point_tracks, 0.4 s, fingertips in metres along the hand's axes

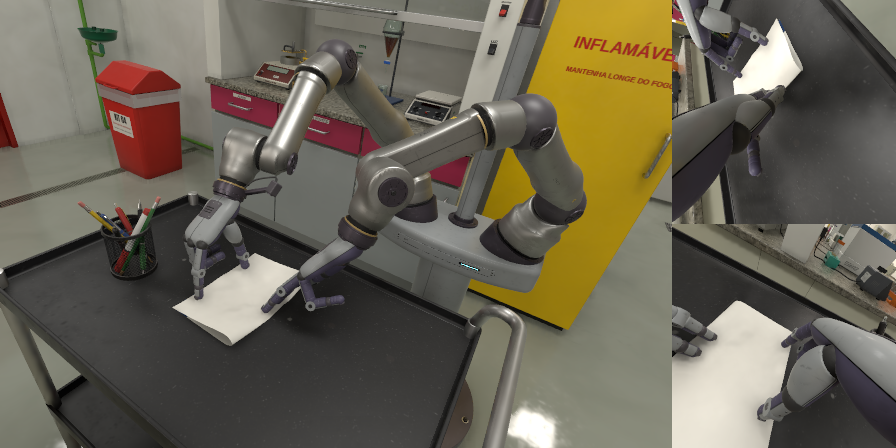R -223 99 717, 4 90 43, -59 37 -72, 62, tips 19 -5 137, 28 111 138, 6 36 99, -11 31 88. L -6 163 638, 12 99 11, 95 -8 -31, 35, tips 61 -114 82, 34 -161 103, 6 -171 109, -10 -25 88. Camera 1340, 11 -85 -51
0: (208.4, 217.9, 0.665)
1: (236.5, 264.5, 0.746)
2: (202.1, 284.2, 0.688)
3 thumb: (0.019, -0.005, 0.137)
4 index: (0.028, 0.111, 0.138)
5 middle: (0.006, 0.036, 0.099)
6 ring: (-0.011, 0.031, 0.088)
10: (323.0, 249.3, 0.624)
11: (346.6, 317.4, 0.629)
12: (316.4, 317.3, 0.646)
13 thumb: (0.061, -0.114, 0.082)
14 index: (0.034, -0.161, 0.103)
15 middle: (0.006, -0.171, 0.109)
16 ring: (-0.010, -0.025, 0.088)

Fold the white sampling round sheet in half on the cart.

0: (208.6, 220.3, 0.667)
1: (236.8, 266.0, 0.749)
2: (202.7, 286.1, 0.691)
4 index: (0.027, 0.111, 0.138)
5 middle: (0.005, 0.036, 0.098)
10: (322.9, 251.3, 0.625)
11: (346.9, 318.9, 0.630)
12: (317.6, 319.1, 0.647)
13 thumb: (0.062, -0.115, 0.081)
14 index: (0.033, -0.160, 0.104)
15 middle: (0.005, -0.170, 0.110)
